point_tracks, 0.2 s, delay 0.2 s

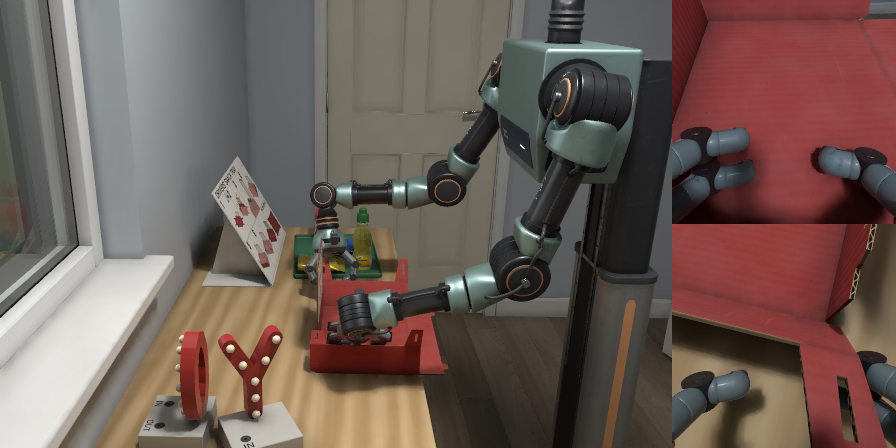R -5 160 1693, 11 99 -8, -97 8 -25, 44, tips 0 -31 129, 12 30 130, -12 30 130. L 54 259 1476, 6 36 93, 99 7 -9, 42, tips 0 31 130, 12 -30 130, -12 -26 128. Base. Camera 1485, 1 -95 -32
0: (328.2, 238.7, 1.703)
1: (344.9, 283.4, 1.700)
2: (321.2, 286.0, 1.685)
3: (0.000, -0.031, 0.129)
4: (0.012, 0.030, 0.130)
5: (-0.012, 0.030, 0.130)
10: (357.4, 326.5, 1.364)
11: (372.8, 338.8, 1.473)
12: (345.3, 336.5, 1.479)
13: (0.000, 0.031, 0.130)
14: (0.012, -0.030, 0.130)
15: (-0.012, -0.026, 0.128)
base: (0.000, 0.000, 0.000)

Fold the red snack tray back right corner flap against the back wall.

0: (326.8, 234.5, 1.683)
1: (344.5, 279.3, 1.667)
2: (320.7, 281.8, 1.652)
4: (0.012, 0.028, 0.130)
10: (357.8, 331.9, 1.366)
11: (376.6, 343.7, 1.474)
12: (344.4, 341.9, 1.481)
13: (0.000, 0.032, 0.129)
14: (0.012, -0.029, 0.131)
15: (-0.012, -0.047, 0.138)
